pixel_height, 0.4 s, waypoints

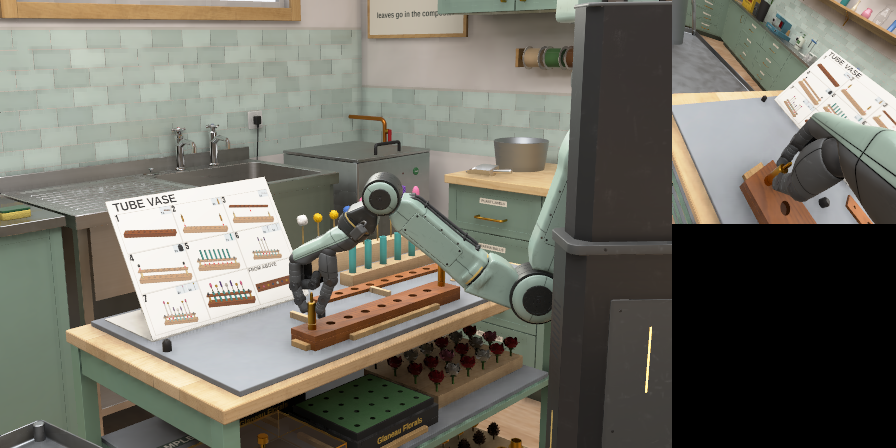R -54 501 1521, -7 100 -2, -94 -6 35, 2, tips 17 40 149, 23 70 150, 8 54 84, -14 50 75. Base. Camera 592, 0 22 98, 100 1 0

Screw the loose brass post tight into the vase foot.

R311304092500500500507t503496500i497505500m500500499r500500499 B500500500
